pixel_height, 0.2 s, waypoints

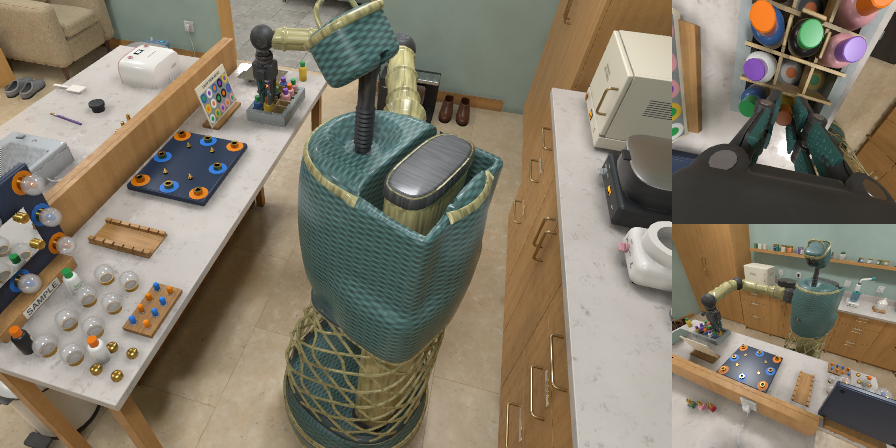R -241 918 1620, 0 100 0, 96 0 -29, 18. Base. Camera 1015, 2 70 71, 100 -2 0

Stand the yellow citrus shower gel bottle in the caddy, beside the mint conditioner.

R267097096500499500512 B500500500
